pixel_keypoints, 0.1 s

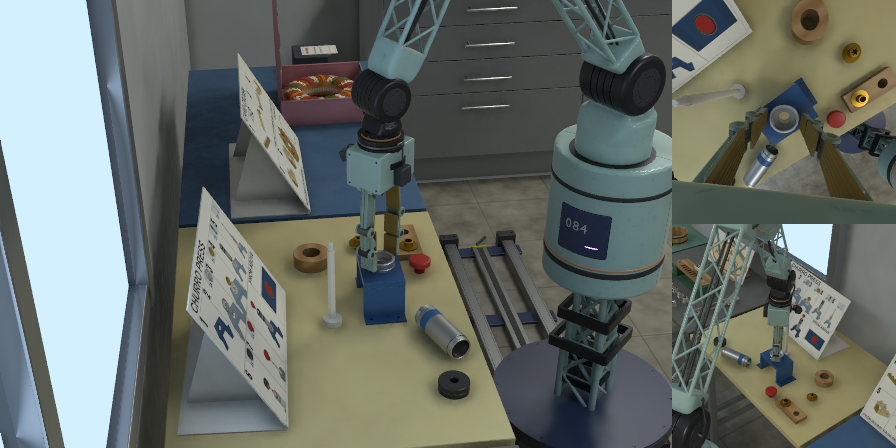R 90 54 1960, 2 87 50, 60 -41 68, 66. Base. Camera 1993, -2 -86 -50

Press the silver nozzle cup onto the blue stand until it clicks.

R543462501534550504552529497 B500500500
